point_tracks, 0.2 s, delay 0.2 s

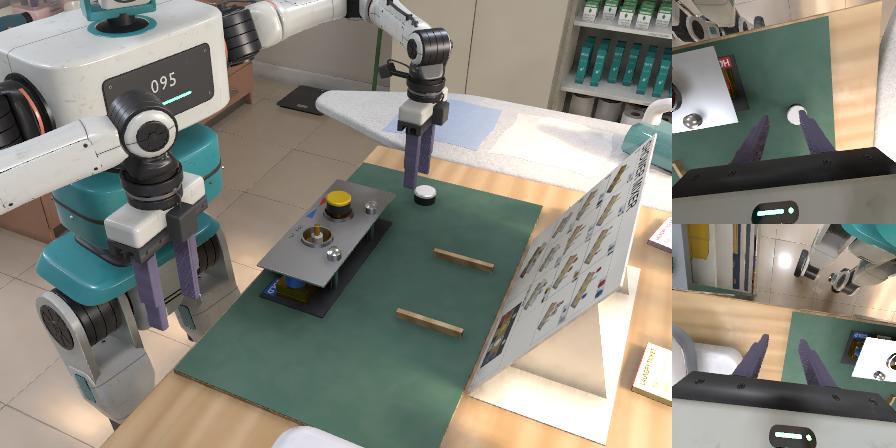R -210 104 877, -1 82 57, 44 -51 74, 56. L 159 -97 1325, -1 82 57, 47 -50 73, 55. Base. Camera 762, 0 -82 -57
0: (160.2, 227.4, 0.808)
1: (154.6, 320.7, 0.849)
2: (190.9, 285.5, 0.905)
10: (421.2, 117.9, 1.256)
11: (423.1, 165.1, 1.352)
12: (408.3, 182.2, 1.297)
base: (0.000, 0.000, 0.000)

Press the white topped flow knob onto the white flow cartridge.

0: (160.1, 227.4, 0.808)
1: (154.5, 320.8, 0.849)
2: (190.8, 285.6, 0.905)
10: (430.6, 124.1, 1.284)
11: (431.6, 169.5, 1.381)
12: (418.7, 186.9, 1.325)
